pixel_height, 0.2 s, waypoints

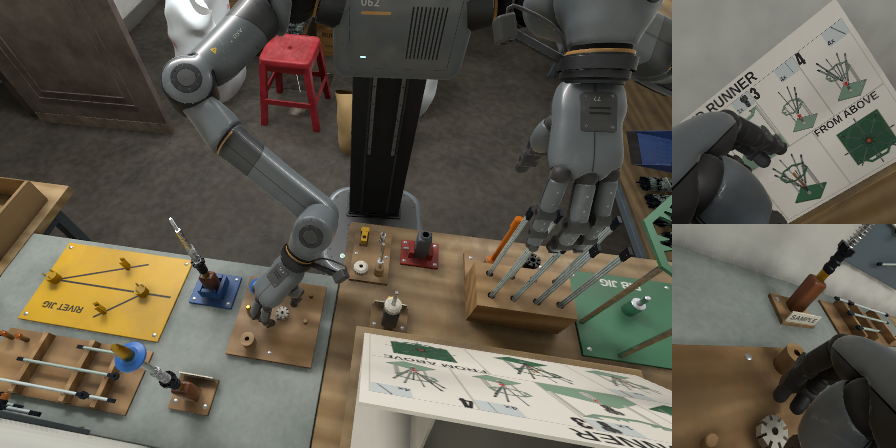R -124 739 301, -2 100 -2, -82 -3 -57, 44, tips 16 17 124, 26 77 125, 6 78 125, -13 40 66. L 234 349 280, 0 100 0, 8 0 100, 96, tips 17 13 122, 29 -106 123, 6 -107 125, -18 -107 121. Base. Camera 778, -1 82 58, 100 1 0

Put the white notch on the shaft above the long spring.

R281311029500500500492t500504500i499494500m500495500r500500500 L533199429 B500500500
